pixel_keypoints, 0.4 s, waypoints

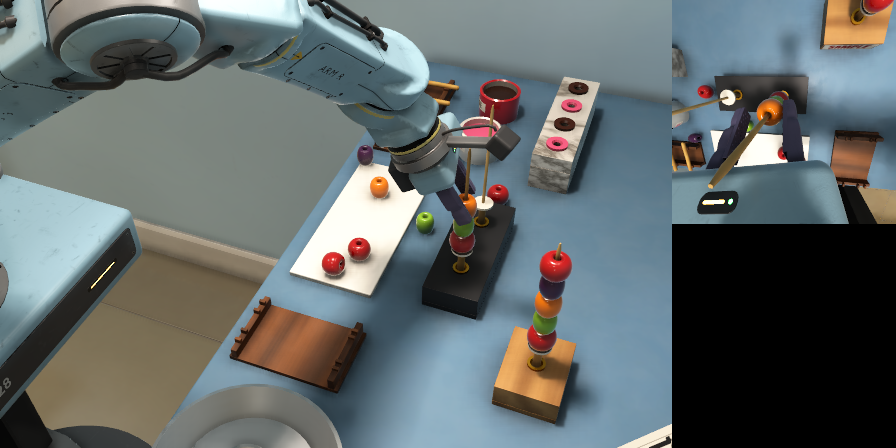R 143 -15 888, 51 69 51, -21 68 -71, 40. Camera 740, -5 -73 -68

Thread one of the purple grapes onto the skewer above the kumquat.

R555321478609418481603470479
